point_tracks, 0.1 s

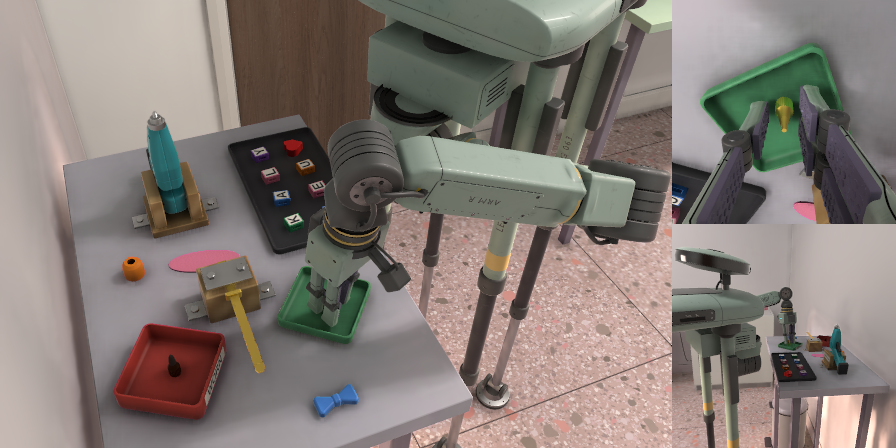R -3 96 841, -13 63 77, -68 50 -53, 24. Base. Camera 1696, 1 -72 -69
0: (345.9, 241.2, 0.750)
1: (344.1, 288.5, 0.853)
2: (320.6, 307.9, 0.830)
base: (0.000, 0.000, 0.000)

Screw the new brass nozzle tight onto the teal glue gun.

0: (345.9, 243.6, 0.753)
1: (344.0, 290.5, 0.857)
2: (320.6, 309.9, 0.833)
